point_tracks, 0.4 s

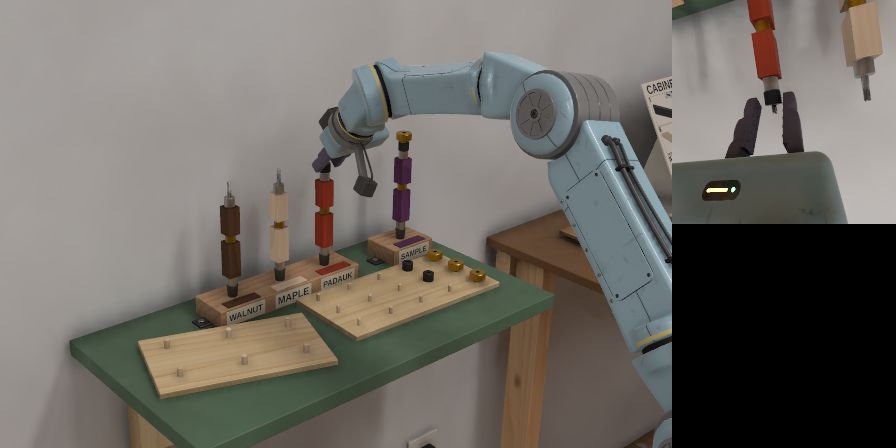R -21 -94 1541, -44 47 76, -76 25 -60, 27. Base. Camera 1598, 1 -92 -39
0: (356.5, 119.4, 1.449)
1: (332.7, 159.1, 1.555)
2: (309.3, 165.6, 1.527)
base: (0.000, 0.000, 0.000)

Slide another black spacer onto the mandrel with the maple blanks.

0: (392.3, 136.8, 1.433)
1: (366.6, 175.4, 1.540)
2: (342.1, 182.8, 1.510)
